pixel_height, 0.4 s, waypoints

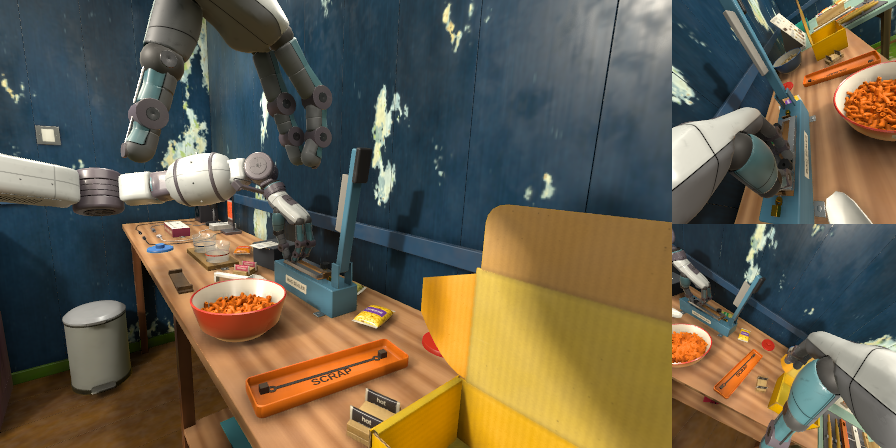R -92 -14 304, 0 100 0, 81 0 59, 119, tips 21 -14 152, 30 130 154, 6 130 155. L -114 245 875, 1 100 0, -88 1 47, 13, tips 22 -42 153, 34 -76 154, 9 -75 154. Base. Camera 345, 0 18 98, 100 -2 0

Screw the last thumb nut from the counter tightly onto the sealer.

R231144359t500500500 L291253099500583500488t503482494i498510497m499510496
